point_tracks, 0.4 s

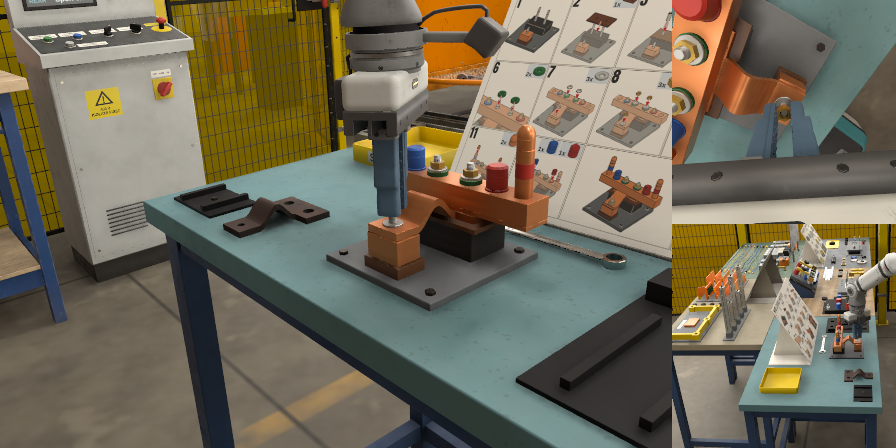R 52 -23 575, 7 93 36, -35 36 -86, 12. Base. Camera 1120, -6 -93 -36
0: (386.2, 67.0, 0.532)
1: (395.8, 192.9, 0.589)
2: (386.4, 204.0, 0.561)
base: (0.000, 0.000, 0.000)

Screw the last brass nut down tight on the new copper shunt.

0: (386.1, 72.4, 0.534)
1: (394.1, 199.5, 0.585)
2: (387.8, 206.5, 0.568)
